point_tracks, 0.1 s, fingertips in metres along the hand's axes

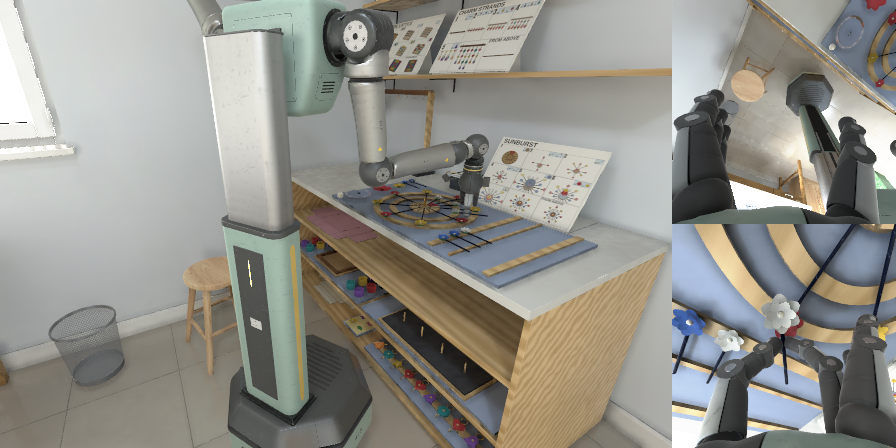R 460 -44 1235, 5 88 47, 38 -45 81, 0, tips 0 -11 145, 23 86 142, 0 7 147, -23 80 144. L -221 -598 1437, 1 92 38, 84 19 -50, 126, tips 0 76 145, 23 -74 147, 0 -74 147, -23 -74 147. Base. Camera 1308, -2 -92 -38
0: (470.4, 178.3, 1.179)
1: (465.6, 211.7, 1.227)
2: (466.1, 209.2, 1.243)
3 thumb: (0.000, -0.011, 0.145)
4 index: (0.023, 0.086, 0.142)
5 middle: (0.000, 0.007, 0.147)
6 ring: (-0.023, 0.080, 0.144)
10: (278.8, 44.2, 1.392)
11: (295.0, 76.7, 1.401)
12: (267.6, 77.2, 1.474)
13 thumb: (0.000, 0.076, 0.145)
14 index: (0.023, -0.074, 0.147)
15 middle: (0.000, -0.074, 0.147)
16 ring: (-0.023, -0.074, 0.147)
base: (0.000, 0.000, 0.000)

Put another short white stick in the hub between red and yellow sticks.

0: (455.2, 176.2, 1.206)
1: (450.6, 208.7, 1.255)
2: (449.1, 206.3, 1.272)
3 thumb: (0.000, -0.004, 0.142)
4 index: (0.023, 0.089, 0.140)
5 middle: (0.000, -0.003, 0.142)
6 ring: (-0.023, 0.078, 0.145)
10: (278.7, 44.2, 1.392)
11: (295.0, 76.7, 1.401)
12: (267.5, 77.2, 1.474)
